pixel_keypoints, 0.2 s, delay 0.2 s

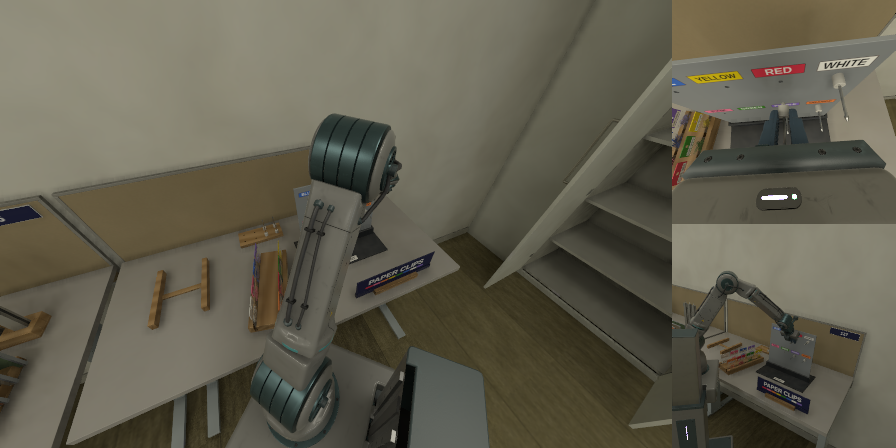R 71 -100 835, -28 16 95, 91 -26 31, 14. Base. Head -69 43. Camera 788, 0 -73 -68

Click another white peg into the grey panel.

R530442503515459505520457500 B500500500 E501500
